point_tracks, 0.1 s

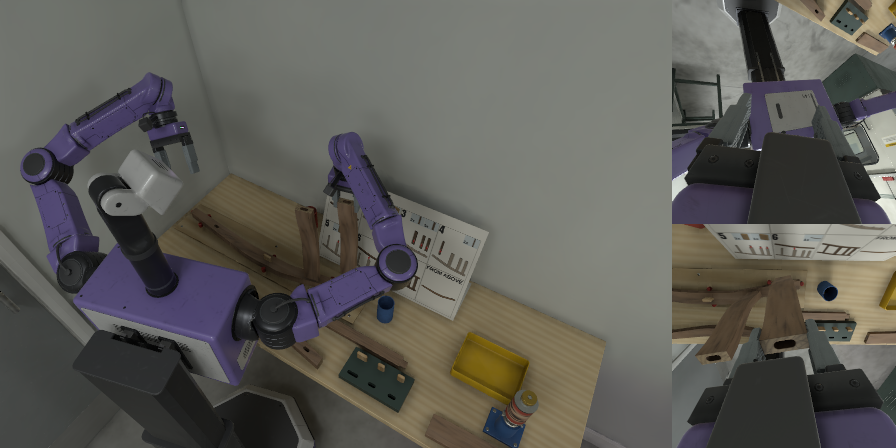R 32 -58 1302, 3 65 76, 94 25 -25, 54. L -411 -139 1176, 22 94 25, 91 -11 -40, 80. Base. Camera 1381, -3 -65 -76
0: (345.6, 173.0, 1.211)
1: (334.3, 200.3, 1.311)
2: (358.0, 206.2, 1.293)
10: (165.3, 125.2, 1.147)
11: (194.4, 167.3, 1.156)
12: (165.4, 173.3, 1.196)
base: (0.000, 0.000, 0.000)

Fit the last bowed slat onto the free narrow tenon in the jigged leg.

0: (343.7, 176.7, 1.207)
1: (334.2, 204.1, 1.306)
2: (354.7, 209.3, 1.290)
10: (165.1, 125.3, 1.147)
11: (194.2, 167.5, 1.156)
12: (165.2, 173.4, 1.196)
